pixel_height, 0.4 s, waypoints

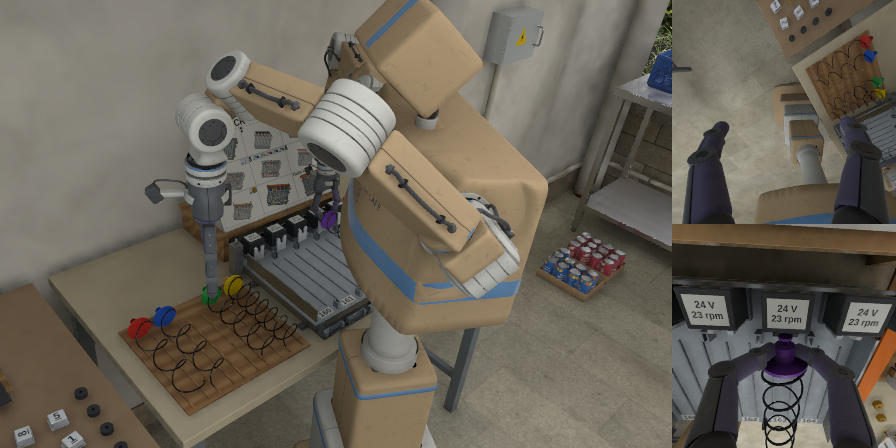R 62 1008 1568, 6 100 -6, 73 0 69, 16, tips 0 -16 145, 0 17 146. L -147 610 797, 0 100 0, -23 0 97, 126, tips 0 75 146, 0 -74 147. Base. Camera 1105, 5 55 83, 100 -9 0

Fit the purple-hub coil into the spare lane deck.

R324217088500500500486t500533481i500452464 L208258495 B500500500
